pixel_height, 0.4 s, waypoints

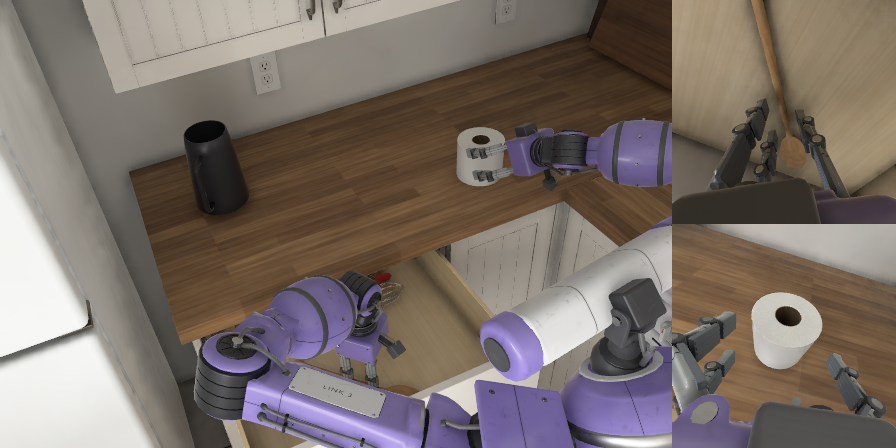R 291 864 1235, -41 50 76, 88 0 48, 128. L -43 1082 789, 0 100 0, 41 0 91, 36. Camera 1119, -6 64 76, 100 10 0

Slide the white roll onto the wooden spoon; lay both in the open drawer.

R475153216500500501500 L366380020501501499500
